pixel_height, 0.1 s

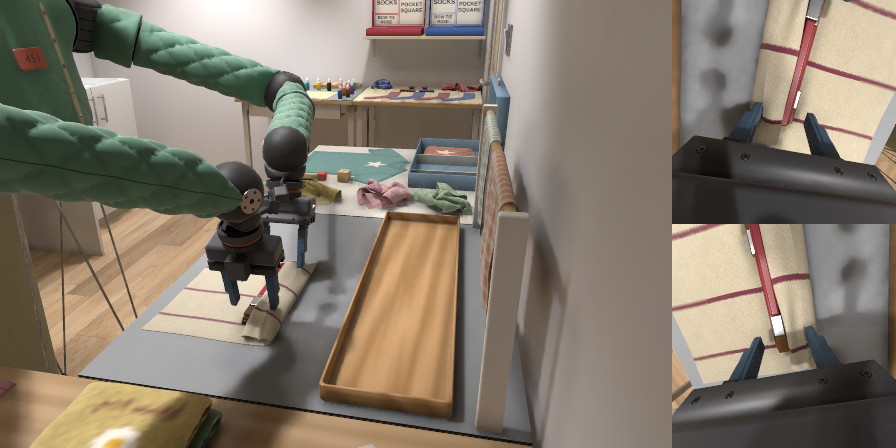R -141 451 782, 5 97 22, 98 0 -22, 58. L -107 452 930, -5 97 -23, -98 0 21, 59. Base. Camera 494, 0 38 93, 100 1 0

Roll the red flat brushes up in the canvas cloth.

R251297044 L280258043
